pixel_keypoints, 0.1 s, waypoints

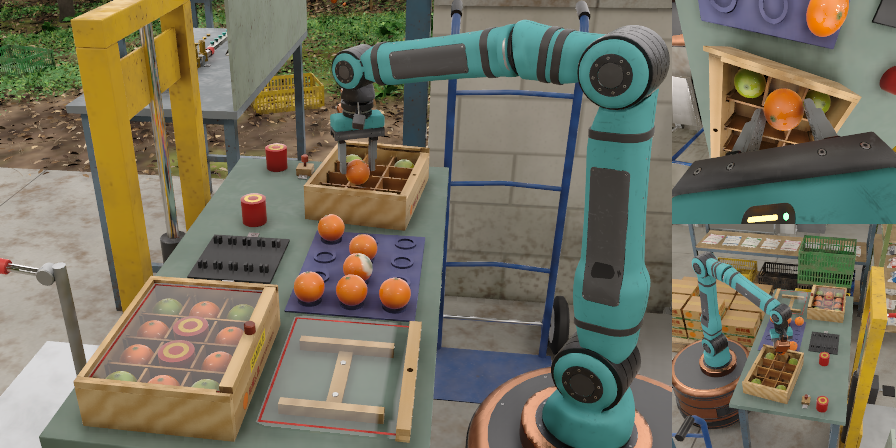R 48 -129 1655, 2 89 45, -97 12 -21, 55. Base. Camera 1570, -2 -89 -46

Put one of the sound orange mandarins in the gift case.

R520360512534432511506437512 B500500500
